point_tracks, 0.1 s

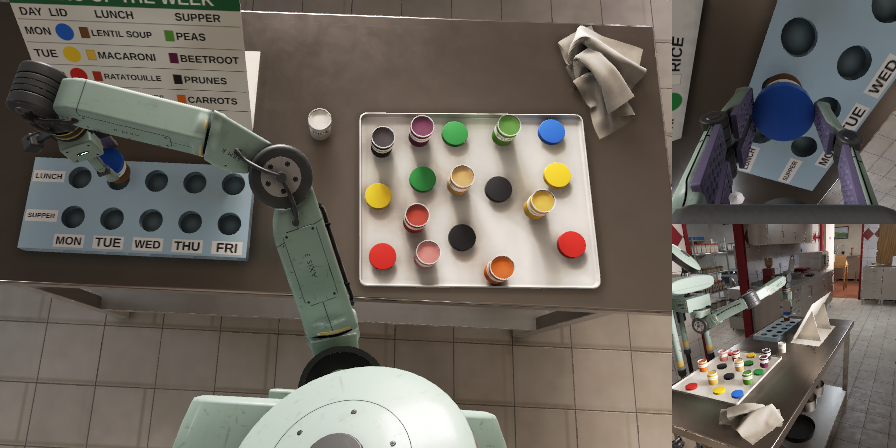R -421 -118 1058, 1 28 96, 34 90 -27, 52. Base. Camera 1129, -1 -27 -96
0: (76.2, 130.1, 0.943)
1: (100.6, 141.5, 1.068)
2: (109.7, 175.8, 1.049)
base: (0.000, 0.000, 0.000)

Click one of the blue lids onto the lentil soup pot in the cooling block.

0: (45.8, 130.2, 0.950)
1: (73.8, 143.7, 1.073)
2: (81.0, 172.0, 1.058)
